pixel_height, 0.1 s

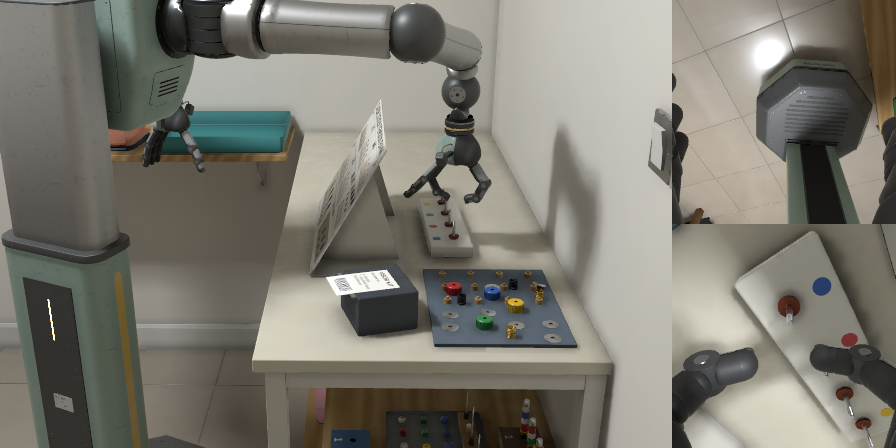R 247 606 1642, 1 100 0, -89 1 45, 30, tips 0 -25 129, 23 101 131, 0 23 131, -23 103 129. L -408 630 2006, 0 100 0, 90 0 -44, 126, tips 0 76 145, 23 -74 147, 0 -74 147, -23 -74 147. Base. Camera 721, 0 37 93, 100 1 0

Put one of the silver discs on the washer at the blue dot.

R459211113500499500501t500500500i500503497m500500500r500500500 L174161090 B500500500
